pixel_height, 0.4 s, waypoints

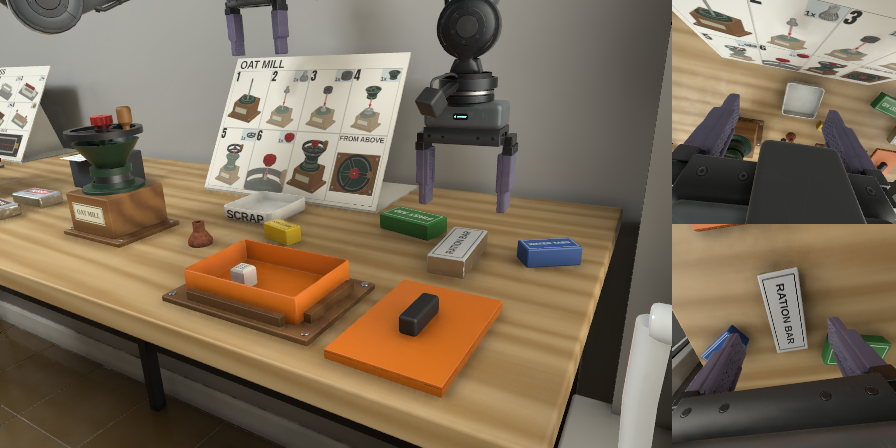R 157 196 648, 0 100 0, -87 0 49, 91. L -145 0 1024, 0 100 0, 85 0 -53, 94. Base. Camera 285, -2 33 94, 100 5 0

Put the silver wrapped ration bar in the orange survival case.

R459236033500499500494 B500500500
